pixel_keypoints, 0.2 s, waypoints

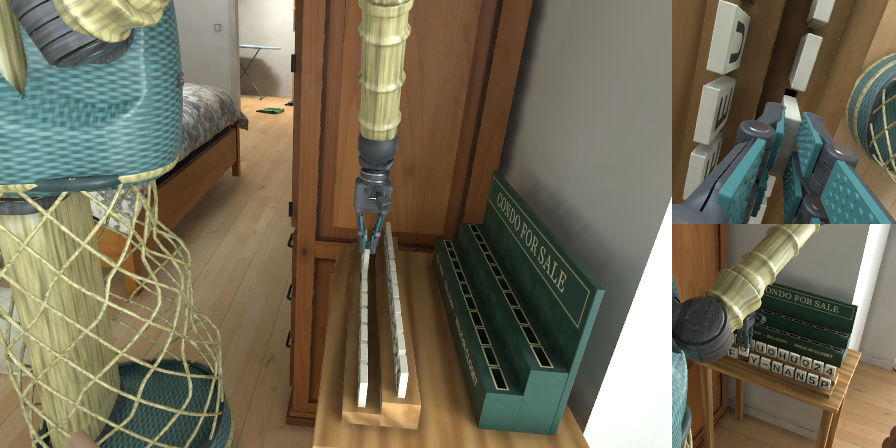R 73 42 1058, -6 91 40, -100 -8 3, 12. Base. Camera 581, 6 -91 -40

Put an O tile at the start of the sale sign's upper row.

R543422485542499485532498485 B500500500
